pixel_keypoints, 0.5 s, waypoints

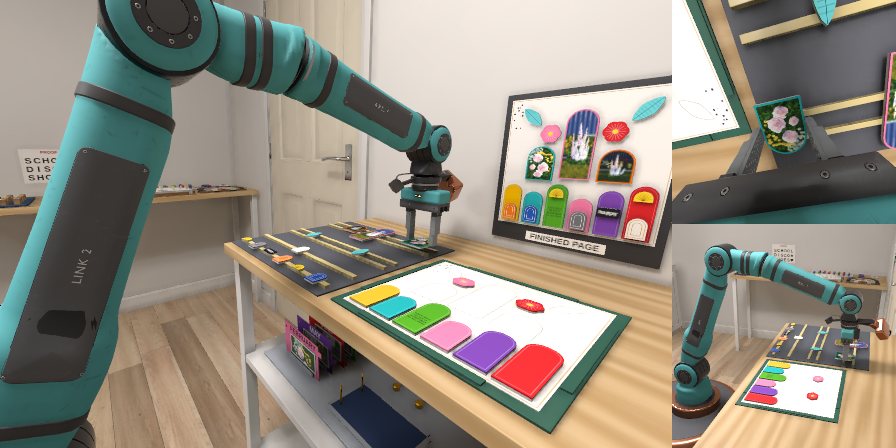R 211 35 773, -1 97 23, -61 -19 77, 57. Base. Camera 249, 1 -97 -23

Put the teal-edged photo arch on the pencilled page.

R603460233614561236582545249 B500500500
